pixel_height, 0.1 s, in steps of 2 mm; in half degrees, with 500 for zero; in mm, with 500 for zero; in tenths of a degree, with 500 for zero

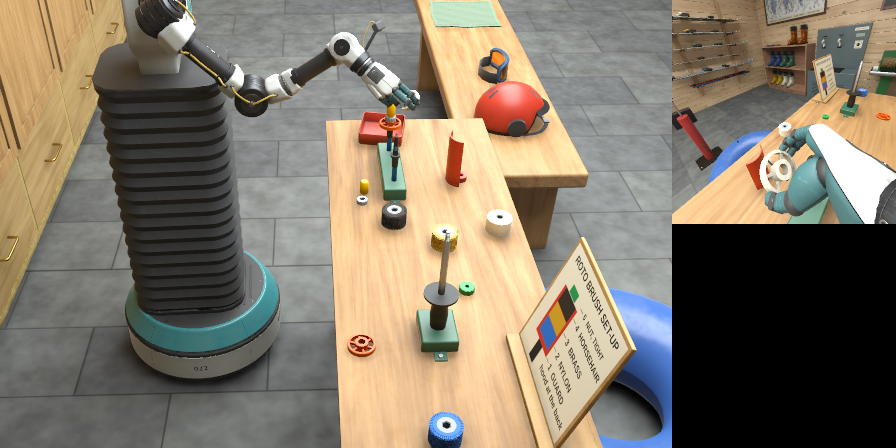R 197 1017 1895, 63 75 22, 39 -6 -92, 58, tips 15 9 125, 24 82 126, 6 83 125, -10 42 59, -22 41 53. Base. Camera 2152, 0 61 80, 100 0 0

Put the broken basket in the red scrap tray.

R406098568500500500485t500506500i500497500m500497500r500499501l500500500 B490491549
